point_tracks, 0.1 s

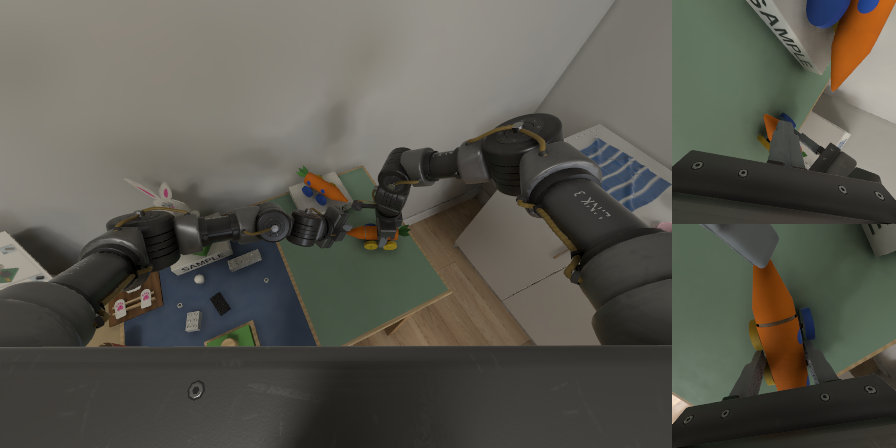R 140 36 837, 0 53 85, 2 -85 53, 53. L 34 9 807, 53 0 85, 48 -82 -30, 0. Base. Head 0 58. Camera 770, 0 -52 -85
0: (385.7, 212.9, 0.735)
1: (380.5, 244.7, 0.817)
2: (378.9, 224.4, 0.856)
10: (323.8, 226.4, 0.705)
11: (348.0, 223.2, 0.804)
12: (344.7, 228.6, 0.810)
base: (0.000, 0.000, 0.000)
head: (-0.003, 1.019)

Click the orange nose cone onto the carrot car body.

0: (385.7, 213.0, 0.735)
1: (380.5, 244.7, 0.818)
2: (378.9, 224.5, 0.857)
10: (326.2, 232.3, 0.700)
11: (346.1, 224.3, 0.805)
12: (341.6, 228.5, 0.813)
